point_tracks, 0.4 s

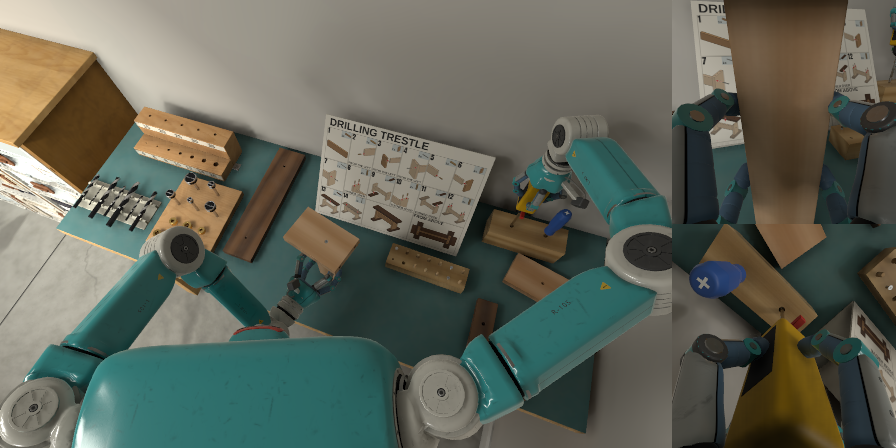R 449 -65 890, 6 45 89, -92 -32 22, 34, tips 0 -25 121, 23 0 121, 0 23 121, -24 0 121. L -25 91 964, 58 -75 32, 53 5 -85, 79, tips 0 47 123, 45 0 122, 0 -45 122, -48 0 123. Base. Camera 1025, -7 -44 -90
0: (554.6, 164.2, 0.783)
1: (543.9, 198.4, 0.884)
2: (519.3, 191.2, 0.896)
3: (0.000, -0.025, 0.121)
4: (0.023, 0.000, 0.121)
5: (0.000, 0.023, 0.121)
6: (-0.024, 0.000, 0.121)
10: (294.9, 299.2, 0.926)
11: (335.4, 262.6, 0.922)
12: (315.2, 257.5, 1.006)
13: (0.000, 0.047, 0.123)
14: (0.045, 0.000, 0.122)
15: (0.000, -0.045, 0.122)
16: (-0.048, 0.000, 0.123)
base: (0.000, 0.000, 0.000)

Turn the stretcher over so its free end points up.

0: (552.6, 166.6, 0.790)
1: (538.8, 199.1, 0.893)
2: (521.1, 193.9, 0.902)
3: (0.000, 0.014, 0.091)
4: (-0.024, 0.000, 0.073)
5: (0.001, -0.025, 0.072)
6: (0.023, 0.001, 0.074)
10: (294.9, 299.4, 0.926)
11: (333.6, 262.4, 0.928)
12: (316.5, 257.9, 1.000)
13: (0.000, 0.007, 0.110)
14: (-0.014, -0.008, 0.083)
15: (0.008, 0.015, 0.083)
16: (0.005, -0.007, 0.097)
base: (0.000, 0.000, -0.001)
